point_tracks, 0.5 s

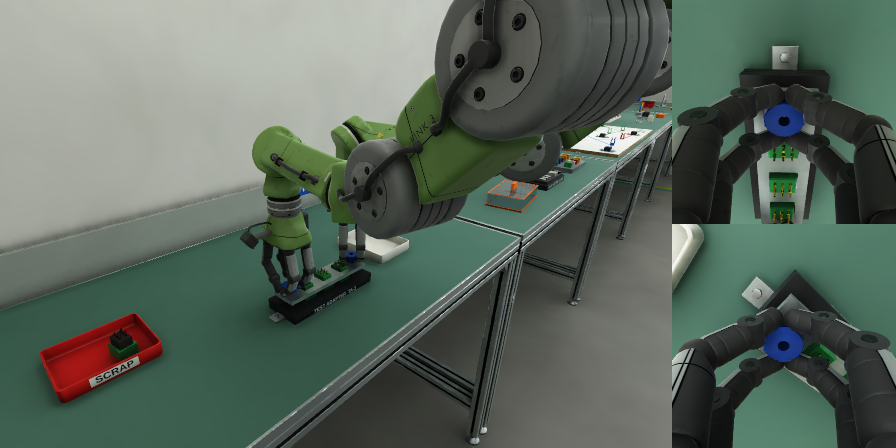R 34 68 858, -1 92 39, -1 39 -92, 0, tips 19 -8 145, 18 8 145, -18 7 145, -18 -7 145. L -90 117 743, 0 92 39, -71 -27 65, 0, tips 19 8 145, 18 -8 145, -18 -7 145, -18 8 145. Base. Camera 459, 0 -92 -39
0: (351.4, 202.6, 0.811)
1: (350.1, 251.8, 0.867)
2: (350.3, 256.0, 0.849)
3: (0.019, -0.008, 0.145)
4: (0.018, 0.008, 0.145)
5: (-0.018, 0.007, 0.145)
6: (-0.018, -0.007, 0.145)
10: (284.7, 226.4, 0.696)
11: (284.8, 282.1, 0.749)
12: (291.4, 286.1, 0.736)
13: (0.019, 0.008, 0.145)
14: (0.018, -0.008, 0.145)
15: (-0.018, -0.007, 0.145)
16: (-0.018, 0.008, 0.145)
base: (0.000, 0.000, 0.000)

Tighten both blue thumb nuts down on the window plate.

0: (351.9, 202.0, 0.811)
1: (355.0, 252.6, 0.861)
2: (346.6, 254.0, 0.855)
3: (0.018, 0.003, 0.140)
4: (0.018, -0.007, 0.137)
5: (-0.018, -0.008, 0.137)
6: (-0.018, 0.008, 0.137)
10: (284.2, 225.4, 0.695)
11: (290.3, 280.4, 0.751)
12: (284.9, 285.6, 0.734)
13: (0.018, 0.000, 0.141)
14: (0.018, 0.007, 0.138)
15: (-0.018, 0.007, 0.138)
16: (-0.018, -0.007, 0.137)
